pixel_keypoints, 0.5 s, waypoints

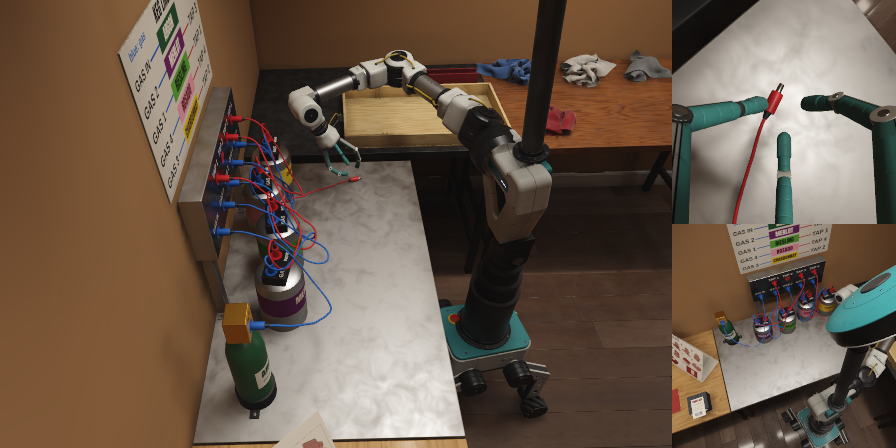R 48 -201 1767, 48 52 70, 30 66 -69, 37, tips 0 -25 200, 22 13 200, -21 12 199. Base. Camera 1181, -2 -71 -70

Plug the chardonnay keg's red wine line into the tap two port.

R496396518512420513516431518t500501500i499499500m500500500 B500500500
